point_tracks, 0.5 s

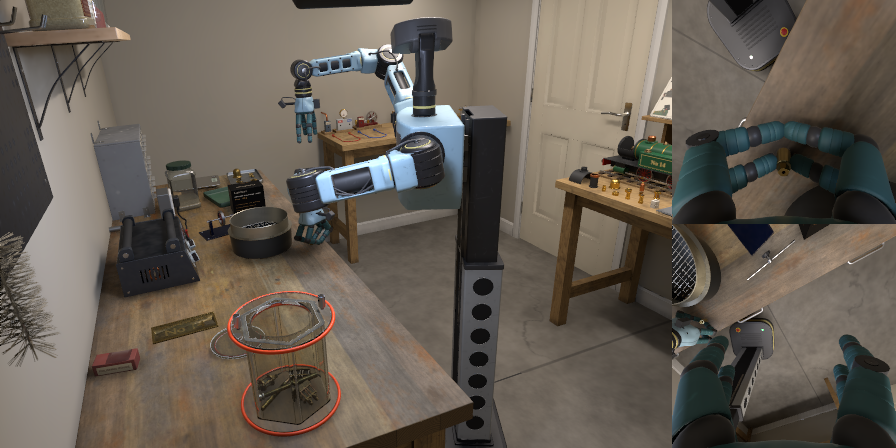R -101 -314 1688, 7 92 38, 10 -38 92, 112, tips 19 -66 131, 19 66 131, -19 66 131, -19 -66 131. L -64 69 1525, 11 93 34, -64 33 -70, 0, tips 19 6 108, 19 -7 108, -19 -14 108, -19 13 109. Base. Camera 642, -6 -92 -38
0: (303.2, 99.5, 1.643)
1: (303.4, 138.3, 1.628)
2: (309.1, 130.4, 1.749)
3: (0.019, -0.066, 0.131)
4: (0.019, 0.066, 0.131)
5: (-0.019, 0.066, 0.131)
6: (-0.019, -0.066, 0.131)
10: (310.0, 209.2, 1.484)
11: (312.8, 245.8, 1.518)
12: (317.0, 243.5, 1.532)
13: (0.019, 0.006, 0.108)
14: (0.019, -0.007, 0.108)
15: (-0.019, -0.014, 0.108)
16: (-0.019, 0.013, 0.109)
base: (0.000, 0.000, 0.000)

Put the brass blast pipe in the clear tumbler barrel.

0: (303.2, 99.6, 1.643)
1: (303.4, 138.3, 1.628)
2: (309.1, 130.4, 1.749)
10: (308.9, 196.8, 1.469)
11: (311.9, 234.0, 1.503)
12: (316.1, 231.8, 1.516)
13: (0.019, 0.007, 0.108)
14: (0.019, -0.006, 0.108)
15: (-0.019, -0.013, 0.108)
16: (-0.019, 0.012, 0.108)
